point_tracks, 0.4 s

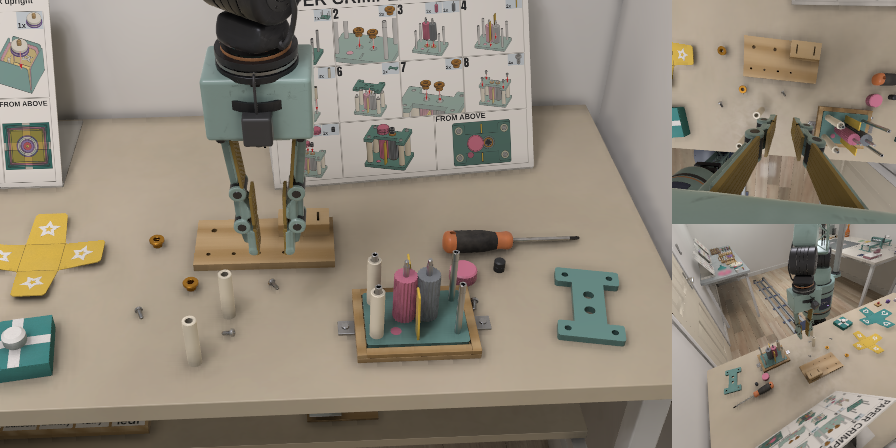R -80 10 1136, 2 77 63, 100 -1 -1, 31. Base. Camera 869, 0 -77 -63
0: (263.9, 151.8, 1.060)
1: (250.0, 231.5, 1.137)
2: (291.0, 230.9, 1.136)
base: (0.000, 0.000, 0.000)

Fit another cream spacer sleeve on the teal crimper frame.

0: (213.6, 165.9, 1.072)
1: (201.4, 242.7, 1.149)
2: (241.7, 244.8, 1.146)
